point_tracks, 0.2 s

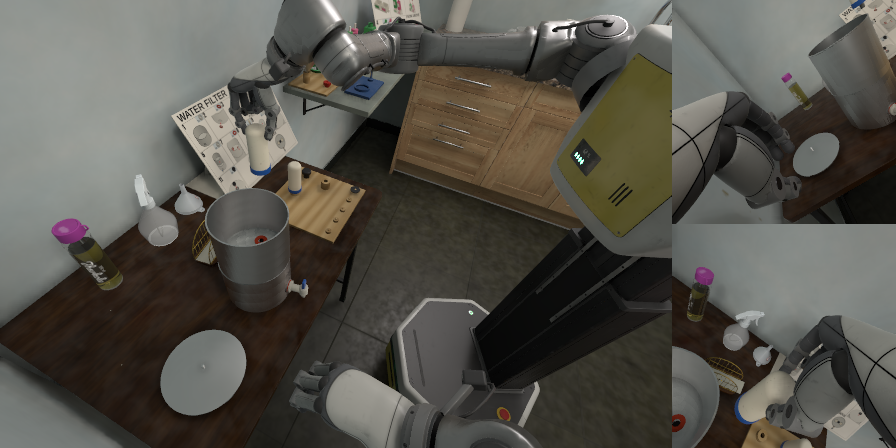R -160 -187 611, -9 68 73, -91 -35 21, 21, tips 14 25 134, 19 75 135, 7 48 68, -11 46 60. L -14 246 438, -42 49 77, 80 60 6, 28, tips 15 -28 134, 25 -73 135, 7 -73 135, -11 -73 131. Base. Camera 710, 9 -67 -73
0: (247.5, 66.2, 0.523)
1: (263.8, 132.2, 0.607)
2: (246.3, 126.5, 0.616)
3: (0.014, 0.025, 0.134)
4: (0.019, 0.075, 0.135)
5: (0.007, 0.048, 0.068)
6: (-0.011, 0.046, 0.060)
10: (367.0, 389.2, 0.345)
11: (338.6, 404.4, 0.439)
12: (311.7, 385.4, 0.436)
13: (0.015, -0.028, 0.134)
14: (0.025, -0.073, 0.135)
15: (0.007, -0.073, 0.135)
16: (-0.011, -0.073, 0.131)
base: (0.000, 0.000, 0.000)

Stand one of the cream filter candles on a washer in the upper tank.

0: (234.7, 73.2, 0.472)
1: (250.8, 143.0, 0.558)
2: (239.0, 138.8, 0.563)
3: (0.018, 0.059, 0.122)
4: (0.022, 0.040, 0.122)
10: (367.0, 389.1, 0.345)
11: (338.8, 404.4, 0.439)
12: (311.4, 385.1, 0.436)
13: (0.014, -0.028, 0.134)
14: (0.025, -0.072, 0.135)
